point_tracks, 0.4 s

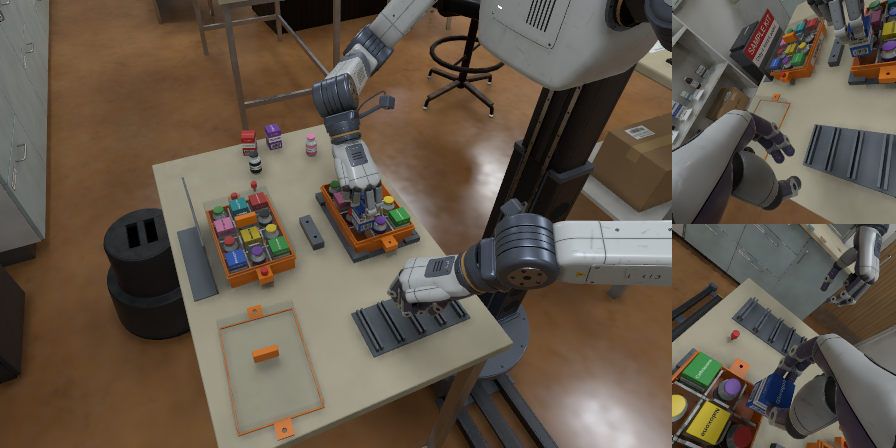R 56 -37 914, 1 71 70, 40 64 -66, 30, tips 15 23 124, 24 68 125, 6 69 125, -10 42 56, -22 41 51. L 135 129 718, 0 69 73, 93 27 -25, 23, tips 15 -28 124, 24 -66 126, 6 -66 125, -10 -41 66, -21 -39 59. Base. Camera 761, 0 -69 -72
0: (365.1, 156.5, 0.830)
1: (357.5, 197.4, 0.931)
2: (368.3, 212.6, 0.898)
3: (0.015, 0.023, 0.124)
4: (0.024, 0.068, 0.125)
5: (0.006, 0.069, 0.125)
6: (-0.010, 0.042, 0.056)
7: (-0.022, 0.041, 0.051)
10: (431.7, 256.2, 0.631)
11: (433.1, 308.5, 0.713)
12: (406.6, 299.9, 0.724)
13: (0.015, -0.028, 0.124)
14: (0.024, -0.066, 0.126)
15: (0.006, -0.066, 0.125)
16: (-0.010, -0.041, 0.066)
17: (-0.021, -0.039, 0.059)
base: (0.000, 0.000, 0.000)

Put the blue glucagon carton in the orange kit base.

0: (363.8, 176.6, 0.864)
1: (358.1, 216.1, 0.960)
2: (365.3, 226.9, 0.937)
3: (0.016, 0.036, 0.121)
4: (0.023, 0.060, 0.123)
5: (0.006, 0.063, 0.123)
7: (-0.021, 0.041, 0.051)
10: (431.5, 256.2, 0.631)
11: (432.9, 308.4, 0.713)
12: (406.5, 299.9, 0.724)
15: (0.006, -0.065, 0.125)
16: (-0.010, -0.041, 0.065)
